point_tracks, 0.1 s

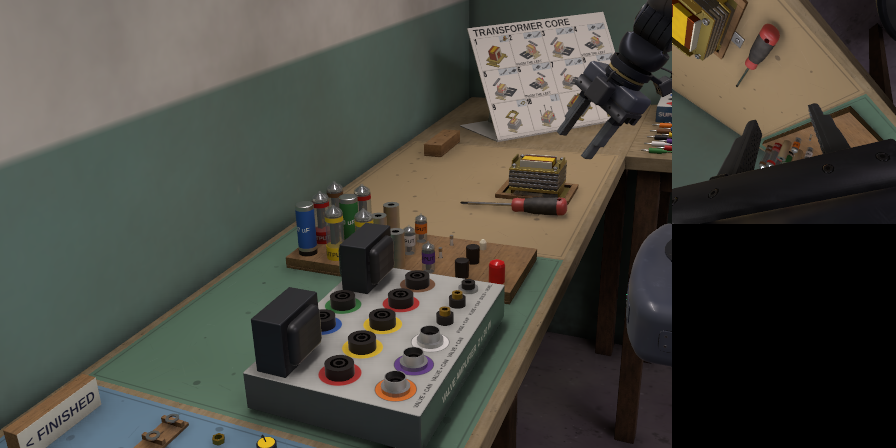R 407 -142 1262, -42 73 54, 45 68 -58, 55. Base. Camera 1329, -7 -93 -37
0: (620.6, 79.5, 1.197)
1: (562.6, 125.7, 1.283)
2: (590.8, 152.8, 1.240)
base: (0.000, 0.000, 0.000)

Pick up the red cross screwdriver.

0: (628.2, 79.8, 1.220)
1: (574.0, 123.5, 1.315)
2: (588.1, 148.0, 1.259)
